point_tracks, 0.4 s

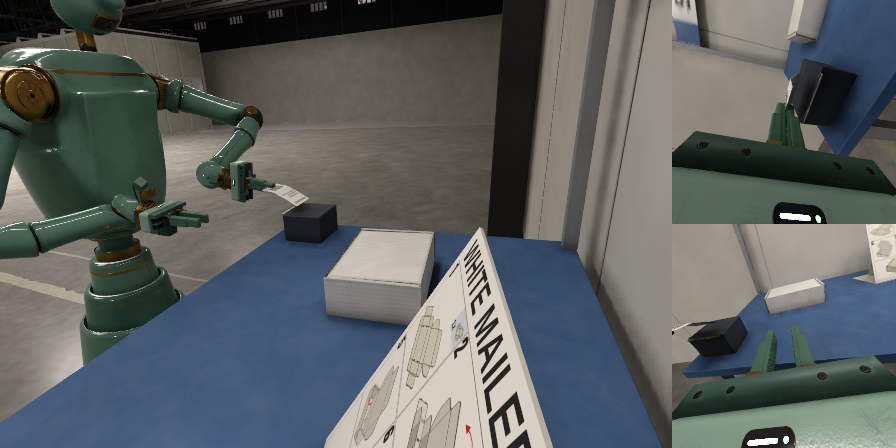R -321 -8 895, 96 10 -25, -28 34 -90, 22. L -186 -105 1082, 92 21 -33, -7 92 38, 0. Base. Camera 377, -6 -94 -33
0: (155.3, 214.5, 0.925)
1: (203.6, 216.7, 0.914)
2: (192.8, 222.5, 0.876)
10: (234.0, 179.0, 1.121)
11: (269.3, 189.4, 1.086)
12: (269.4, 182.7, 1.078)
base: (0.000, 0.000, 0.000)

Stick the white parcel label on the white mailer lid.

0: (155.3, 214.5, 0.925)
1: (203.6, 216.7, 0.913)
2: (192.8, 222.6, 0.876)
10: (233.1, 177.6, 1.121)
11: (268.4, 188.1, 1.085)
12: (268.4, 181.2, 1.078)
